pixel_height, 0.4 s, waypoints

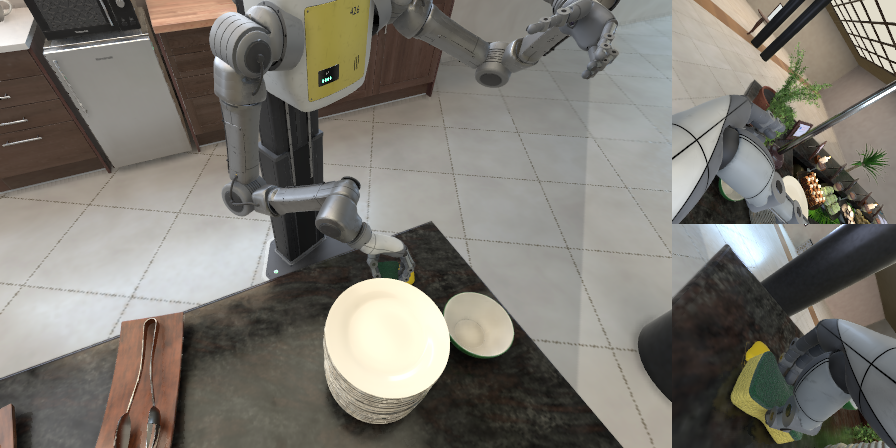R 152 727 453, 20 92 -35, 98 -15 16, 38, tips 13 20 135, 25 75 136, 7 73 136, -11 65 131. L 403 226 619, -76 13 -63, -65 -18 74, 104, tips 9 10 133, 25 -112 135, 7 -113 135, -11 -113 131. Camera 756, 1 76 65, 100 -2 0

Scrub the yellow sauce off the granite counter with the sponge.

R404276026501500500485t501508499i499496500m500497499 L565040530
